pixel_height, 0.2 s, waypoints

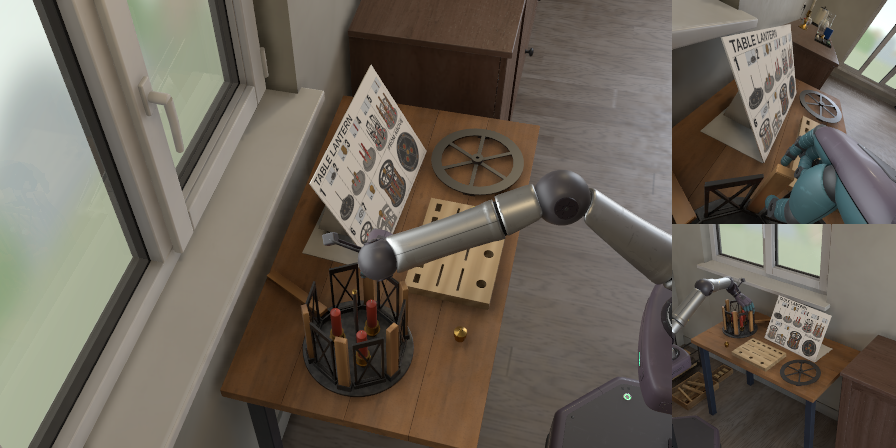R -8 1452 1103, -21 97 13, 34 -5 94, 25, tips 15 19 124, 15 75 125, 6 44 74, -10 41 65, -21 39 59. Base. Camera 1631, -4 77 64, 100 5 0

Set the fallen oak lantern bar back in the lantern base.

R367253212500500500501t500499500i500500500m500500500r500499501l501500499 B500501500
